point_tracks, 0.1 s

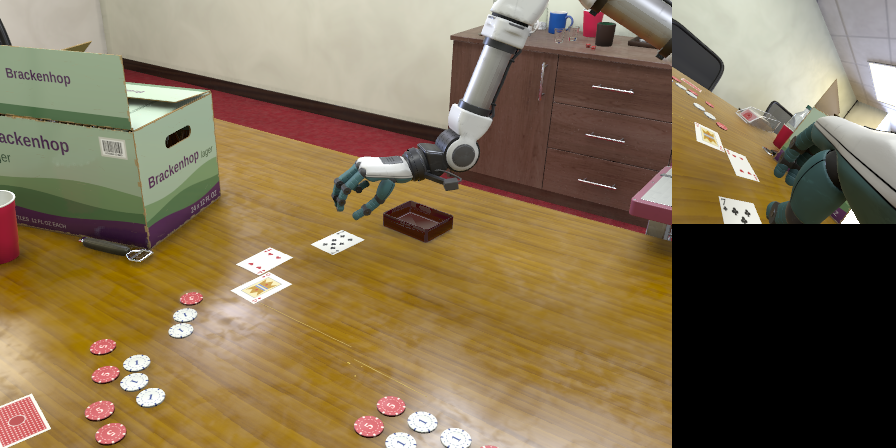R 26 -30 1345, -59 76 28, -78 -45 -44, 26, tips 15 26 124, 23 67 125, 6 67 125, -10 40 66. Camera 637, -1 -90 -44
0: (386.7, 158.6, 1.312)
1: (357.7, 212.9, 1.355)
2: (339.3, 201.9, 1.335)
3: (0.015, 0.026, 0.124)
4: (0.023, 0.067, 0.125)
5: (0.006, 0.067, 0.125)
6: (-0.010, 0.040, 0.066)

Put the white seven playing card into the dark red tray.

0: (386.5, 162.3, 1.328)
1: (356.3, 216.7, 1.362)
2: (338.7, 204.9, 1.342)
